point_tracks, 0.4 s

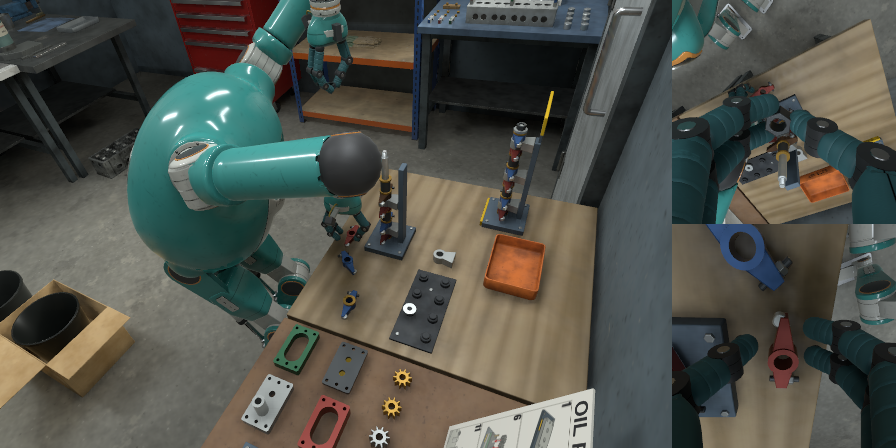R 27 25 1066, 10 69 72, -93 -18 31, 32, tips 0 -27 145, 12 21 146, -12 22 147. L -8 -315 948, 8 73 68, 82 -44 37, 7, tips 0 12 145, 12 -12 146, -12 -14 147. Base. Camera 780, -10 -73 -68
0: (341.4, 198.1, 0.980)
1: (355.5, 235.1, 1.058)
2: (336.1, 231.2, 1.074)
3: (0.000, -0.027, 0.145)
4: (0.012, 0.021, 0.146)
5: (-0.012, 0.022, 0.147)
10: (326.2, 25.5, 0.866)
11: (336.4, 79.8, 0.953)
12: (326.4, 83.6, 0.943)
13: (0.000, 0.012, 0.145)
14: (0.012, -0.012, 0.146)
15: (-0.012, -0.014, 0.147)
base: (0.000, 0.000, 0.000)

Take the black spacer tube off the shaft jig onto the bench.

0: (336.6, 164.9, 0.920)
1: (350.8, 209.6, 0.991)
2: (333.7, 201.1, 1.018)
3: (0.000, -0.026, 0.145)
4: (0.012, 0.024, 0.147)
5: (-0.012, 0.024, 0.147)
10: (326.1, 25.5, 0.866)
11: (335.0, 80.2, 0.952)
12: (327.6, 83.1, 0.944)
13: (0.000, 0.005, 0.142)
14: (0.012, -0.007, 0.144)
15: (-0.012, -0.008, 0.145)
